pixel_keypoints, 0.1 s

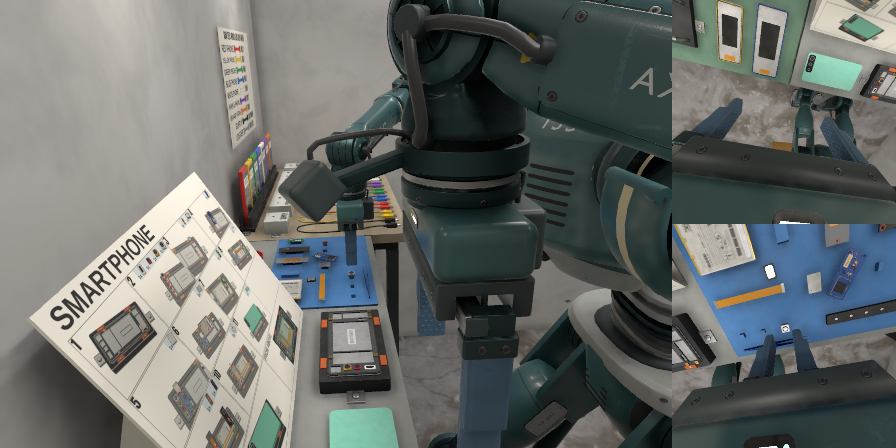R 30 61 899, 5 94 35, -1 -35 94, 25. L 75 95 300, 5 94 35, -1 -35 94, 110. Base. Camera 1248, -5 -94 -35

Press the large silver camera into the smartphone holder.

R512465506515559506514544506 L620452499 B500500500
